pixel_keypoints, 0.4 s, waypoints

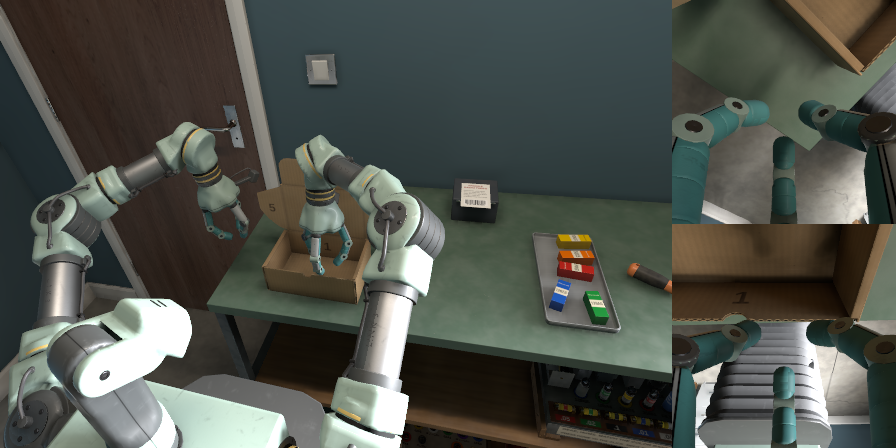R -26 83 943, 4 88 47, 68 32 -66, 39, tips 0 -28 147, 24 14 147, -24 14 147. L -238 16 1025, 24 75 61, 79 21 -58, 26, tips 0 21 146, 18 -11 147, -18 -10 147. Base. Camera 1580, -9 -79 -61

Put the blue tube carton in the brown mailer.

R485481500478545502497562497t500499500i500500500m500500500 L371442498399499510384501494t500500500i500500500m500500500 B500500500
